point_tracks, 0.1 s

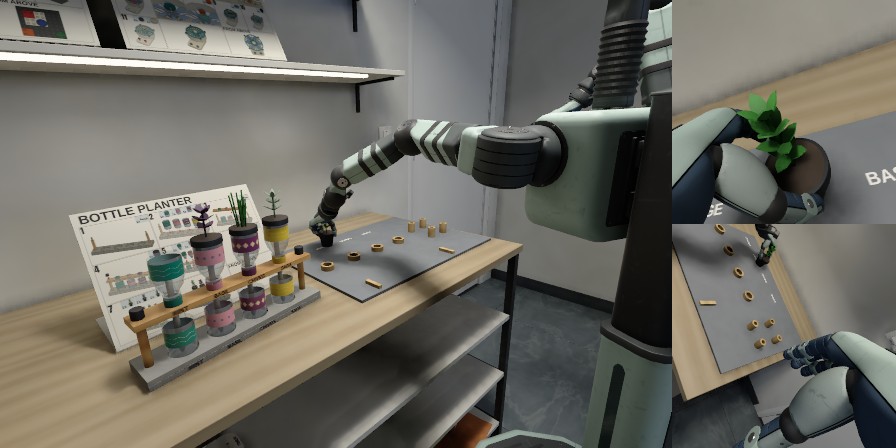R 657 -249 1038, 5 96 28, -91 -7 41, 81, tips 13 -10 103, 18 89 104, 3 90 105, -11 90 102. L -33 31 1200, 28 74 62, 86 9 -50, 53, tips 13 -8 104, 20 -73 105, 5 -73 105, -8 -34 52. Base. Camera 1218, -5 -96 -28
0: (559.1, 97.8, 1.004)
1: (573.8, 139.7, 1.017)
2: (534.6, 140.6, 1.058)
3: (0.013, -0.010, 0.103)
4: (0.018, 0.089, 0.104)
5: (0.003, 0.090, 0.105)
6: (-0.011, 0.090, 0.102)
10: (314.5, 205.3, 1.126)
11: (334.4, 232.9, 1.182)
12: (316.6, 230.8, 1.218)
13: (0.013, -0.008, 0.104)
14: (0.020, -0.073, 0.105)
15: (0.005, -0.073, 0.105)
16: (-0.008, -0.034, 0.052)
base: (0.000, 0.000, 0.000)

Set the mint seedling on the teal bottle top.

0: (559.0, 97.8, 1.004)
1: (573.7, 139.7, 1.017)
2: (534.5, 140.6, 1.058)
10: (313.2, 196.2, 1.112)
11: (331.3, 224.3, 1.173)
12: (316.7, 222.9, 1.200)
13: (0.013, -0.019, 0.103)
14: (0.019, -0.068, 0.105)
15: (0.005, -0.066, 0.104)
16: (-0.008, -0.034, 0.051)
